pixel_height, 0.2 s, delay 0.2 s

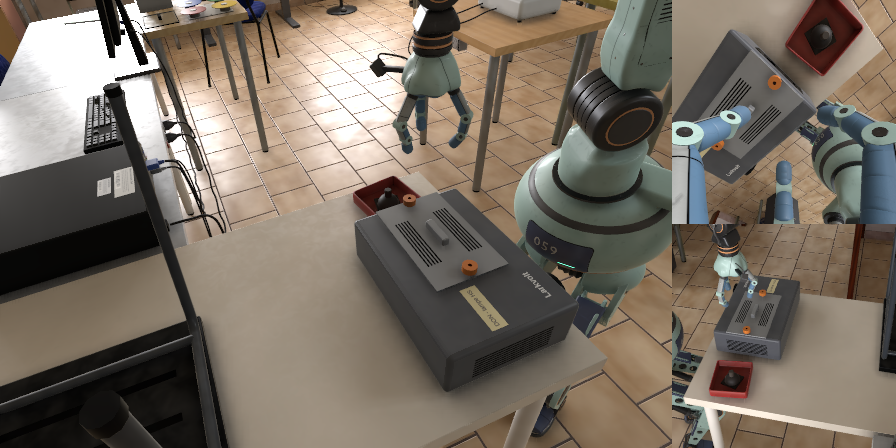R 125 412 699, 0 100 0, 82 0 58, 74, tips 0 -45 147, 39 22 146, -39 22 146. Base. Camera 664, -6 65 76, 100 9 0

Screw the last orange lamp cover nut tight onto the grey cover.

done
